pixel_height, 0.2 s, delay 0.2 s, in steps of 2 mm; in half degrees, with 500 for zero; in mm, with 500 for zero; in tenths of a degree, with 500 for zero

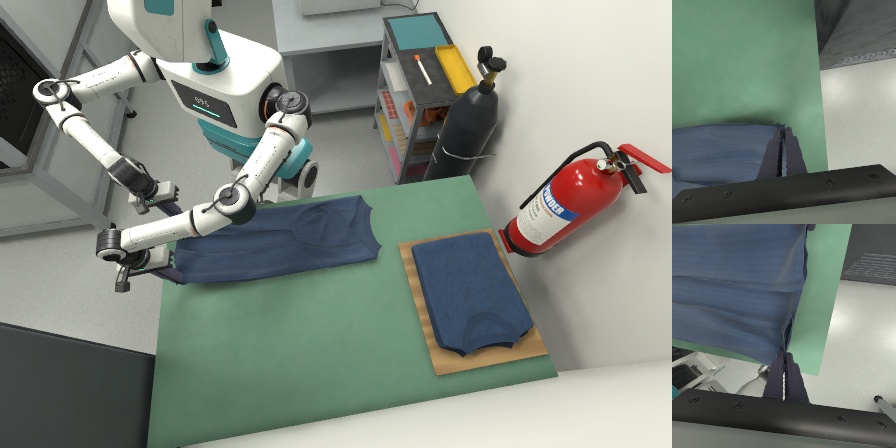R -542 943 533, 13 99 2, -98 14 -16, 4. L -508 943 319, 13 99 2, -98 14 -16, 7. Base. Camera 1823, -2 88 47, 100 2 0

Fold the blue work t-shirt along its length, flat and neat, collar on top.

R171212458500500505498 L165273459499500505501 B500500500
